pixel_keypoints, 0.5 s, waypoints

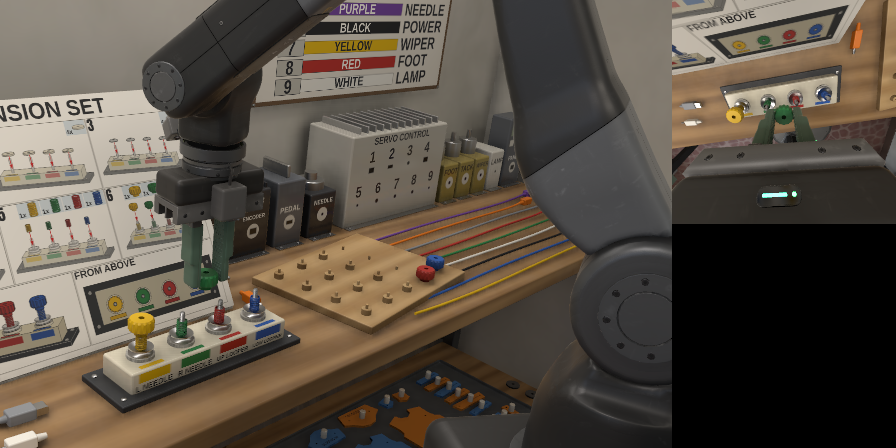R -146 54 911, -11 93 35, 74 -16 66, 26. Base. Camera 492, 11 -93 -34

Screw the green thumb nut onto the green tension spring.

R353448479336608483359597476 B500500500
